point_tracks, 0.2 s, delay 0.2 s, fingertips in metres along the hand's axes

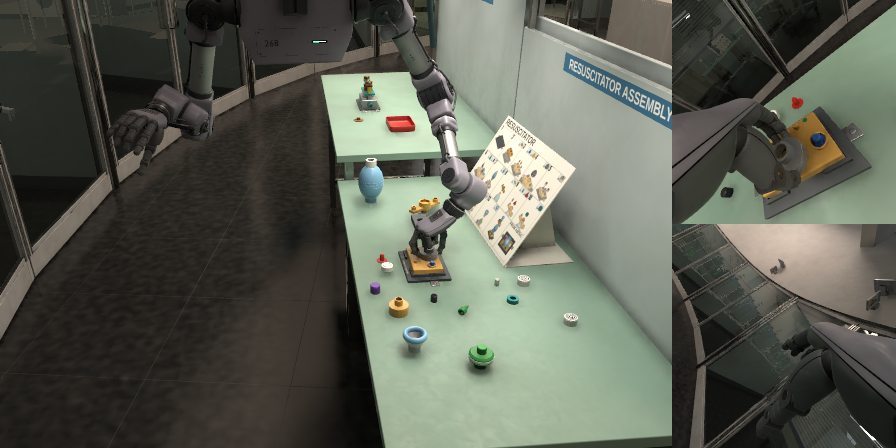R -419 -136 1268, -26 91 -33, 14 -30 -94, 96, tips 15 -12 123, 26 105 124, 5 106 125, -16 106 122, -40 102 103. L 268 77 1741, 2 89 45, 99 -6 8, 46, tips 14 -15 124, 23 -76 126, 5 -76 125, -12 -43 56, -28 -40 51. Base. Camera 916, -2 -89 -45
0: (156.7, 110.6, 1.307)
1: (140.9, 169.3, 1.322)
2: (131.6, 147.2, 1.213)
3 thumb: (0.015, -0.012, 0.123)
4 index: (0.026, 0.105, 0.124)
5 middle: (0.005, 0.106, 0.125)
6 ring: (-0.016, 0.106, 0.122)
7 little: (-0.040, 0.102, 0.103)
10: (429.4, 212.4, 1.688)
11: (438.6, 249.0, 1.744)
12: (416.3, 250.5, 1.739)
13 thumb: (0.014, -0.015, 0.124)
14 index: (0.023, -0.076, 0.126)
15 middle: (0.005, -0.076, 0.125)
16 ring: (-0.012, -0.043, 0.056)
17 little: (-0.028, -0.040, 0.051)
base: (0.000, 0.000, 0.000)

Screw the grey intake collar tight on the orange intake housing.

0: (156.7, 110.6, 1.307)
1: (140.9, 169.4, 1.322)
2: (131.6, 147.2, 1.213)
10: (429.7, 212.2, 1.687)
11: (436.8, 249.5, 1.739)
12: (419.0, 249.3, 1.743)
13 thumb: (0.016, -0.038, 0.120)
14 index: (0.022, -0.062, 0.123)
15 middle: (0.005, -0.064, 0.122)
16 ring: (-0.012, -0.042, 0.056)
17 little: (-0.027, -0.039, 0.052)
